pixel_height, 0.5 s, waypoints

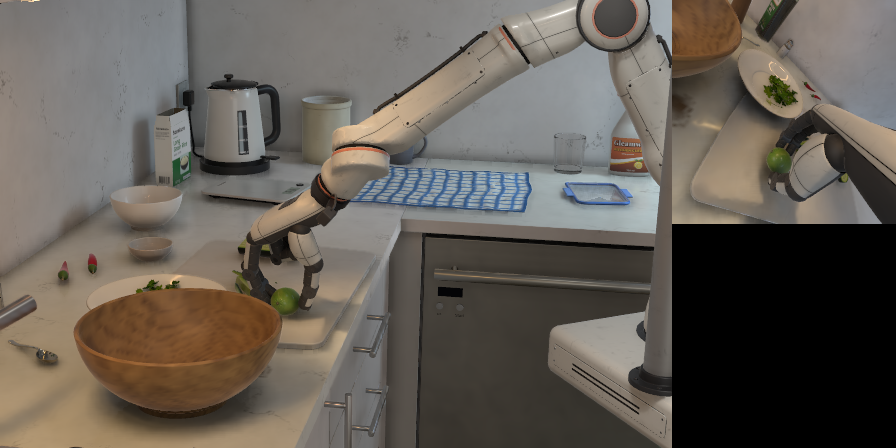R -77 621 1669, 6 98 17, -93 -1 36, 42, tips 22 34 177, 34 98 178, 9 97 178, -15 59 82, -31 59 74. Camera 663, 0 29 96, 100 -1 0

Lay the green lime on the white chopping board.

R284269090500500500531t499485500i500516500m500517500r500498510l500498507
